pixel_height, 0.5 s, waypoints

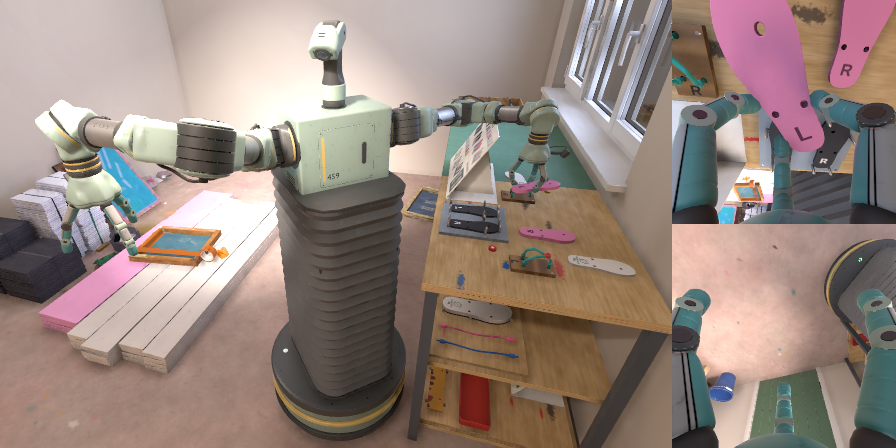R -489 430 682, 0 100 0, 91 0 41, 142, tips 0 -82 147, 71 41 147, -71 41 147. L 640 574 1190, 1 100 0, 31 0 -95, 54, tips 0 36 147, 27 -18 145, -30 -20 146. Base. Camera 709, -1 52 86, 100 3 0

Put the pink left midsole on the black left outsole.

R110236278500500500500 L493188120500581501485t500491498i496505498m506506498 B500500500
